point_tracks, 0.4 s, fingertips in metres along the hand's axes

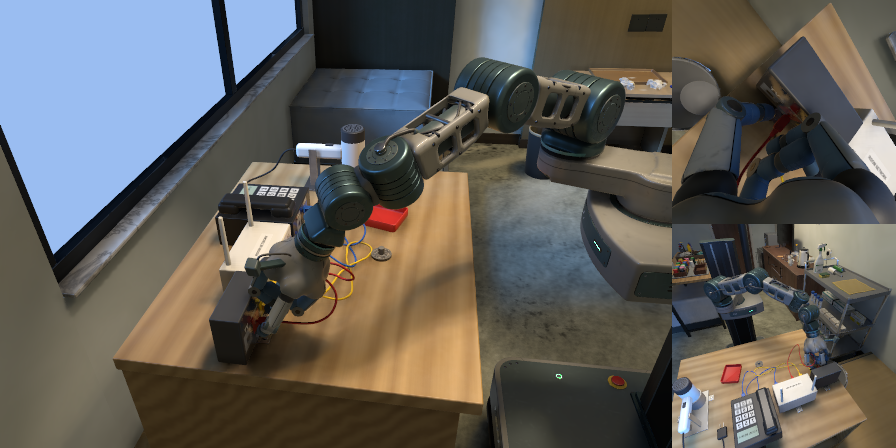R -111 150 855, -46 72 52, 11 -54 84, 31, tips 0 -30 157, -16 0 127, 0 20 156, 23 0 96. Camera 638, -3 -84 -54
0: (299.1, 264.6, 0.793)
1: (264.7, 324.4, 0.834)
2: (271.3, 303.3, 0.877)
3 thumb: (0.000, -0.030, 0.157)
4 index: (-0.016, 0.000, 0.127)
5 middle: (0.000, 0.020, 0.156)
6 ring: (0.023, 0.000, 0.096)

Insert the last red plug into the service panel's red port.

0: (299.2, 264.7, 0.793)
1: (265.0, 323.9, 0.836)
2: (271.3, 303.9, 0.876)
3 thumb: (0.000, -0.026, 0.158)
4 index: (-0.019, 0.000, 0.123)
5 middle: (0.000, 0.022, 0.159)
6 ring: (0.024, 0.000, 0.098)
